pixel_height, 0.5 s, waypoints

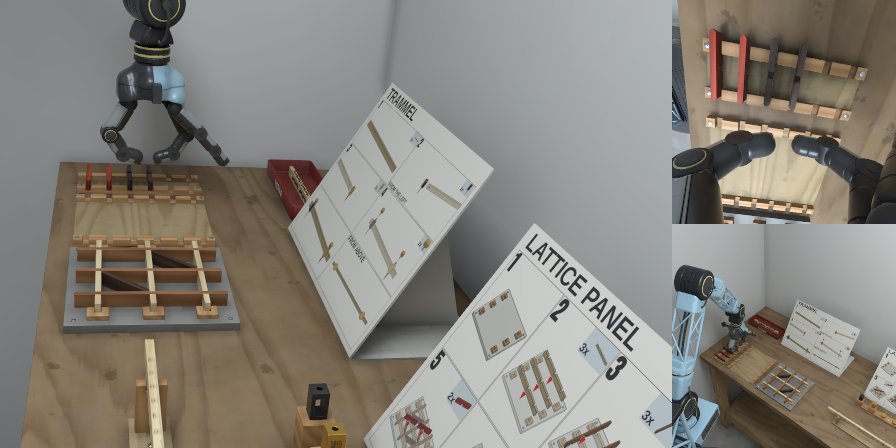R -273 511 1463, 0 100 0, 94 0 35, 16, tips 0 -21 158, 30 125 157, 0 18 160, -30 125 156. Camera 569, 4 38 93, 99 -11 0

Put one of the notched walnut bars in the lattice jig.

R150157038500513500501t500500499i500500500m500500500r500500500
